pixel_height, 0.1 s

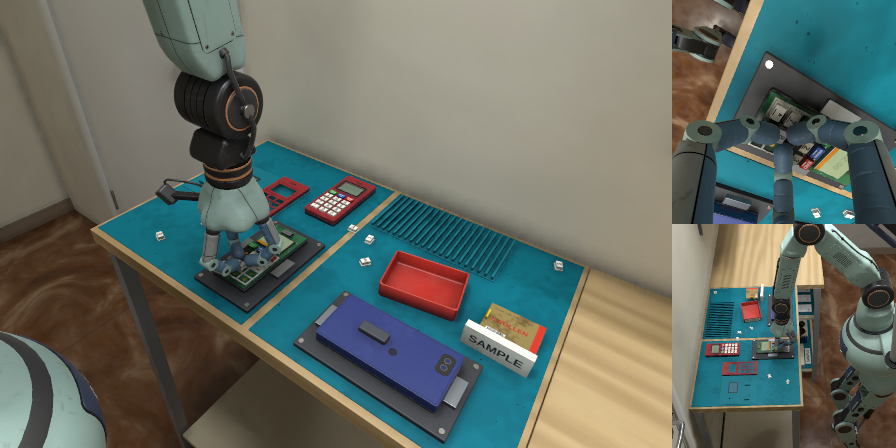R -123 442 471, 0 100 0, 58 -1 82, 9, tips 0 -13 132, 10 5 133, -12 6 132. Base. Camera 471, 2 61 79, 100 -4 0

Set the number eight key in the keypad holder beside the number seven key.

R240262029500500500507t500496500i503502500m497502500 B500500500
